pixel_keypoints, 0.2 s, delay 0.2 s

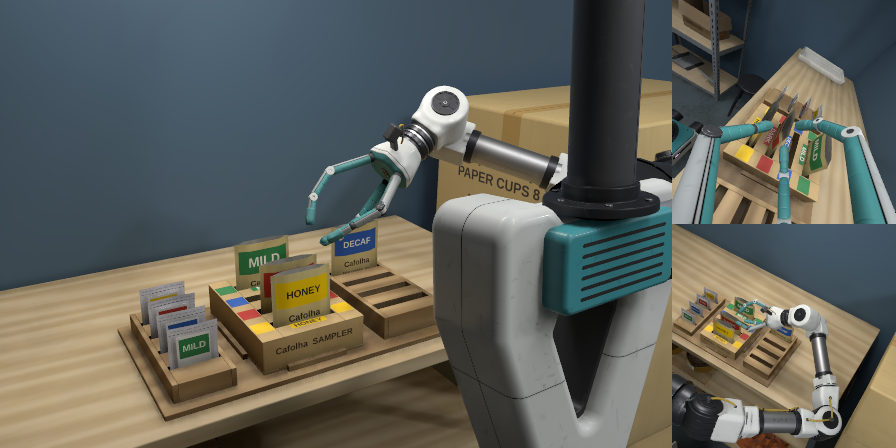R -19 12 1036, -69 68 -25, -54 -26 80, 39, tips 0 -26 199, 23 13 199, -22 13 199. Camera 538, 0 -94 -33

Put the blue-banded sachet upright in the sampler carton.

R557413597519485604501472600t500500500i500500500m500500499
